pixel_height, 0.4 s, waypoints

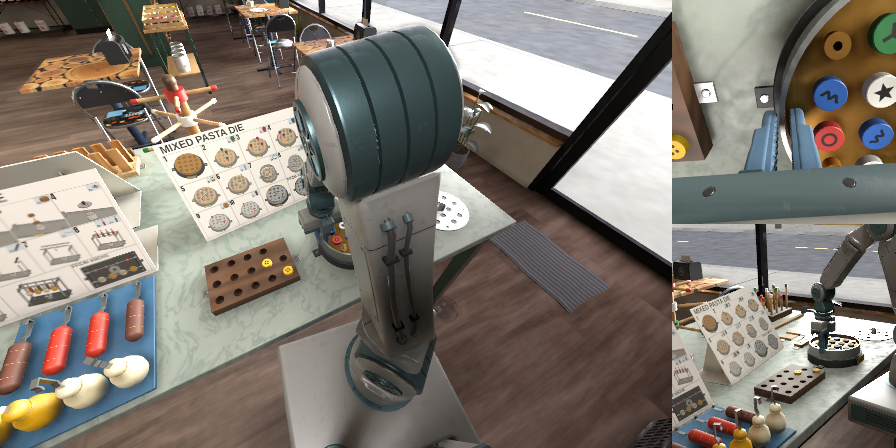R -38 561 407, -1 100 -2, 90 2 44, 10. Camera 627, 0 77 64, 100 0 0

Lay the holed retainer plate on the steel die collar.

R325230099500508500500
